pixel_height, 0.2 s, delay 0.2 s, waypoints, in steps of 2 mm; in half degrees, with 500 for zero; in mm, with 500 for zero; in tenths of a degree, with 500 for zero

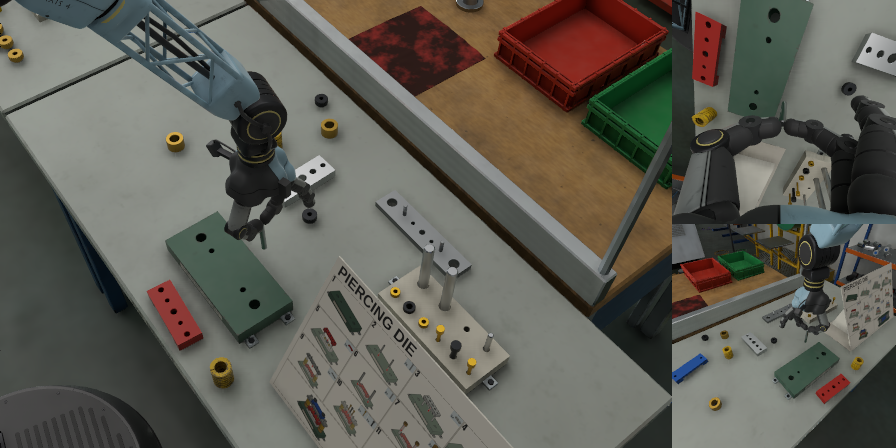R -126 1106 819, -2 100 -3, 60 4 80, 2, tips 0 -16 158, 30 96 176, 0 10 160, -30 96 176. Base. Camera 2118, 0 80 59, 100 0 0

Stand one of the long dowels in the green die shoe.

R214215496500501501498t500505497i500500500m500492496r500500500 B500500500
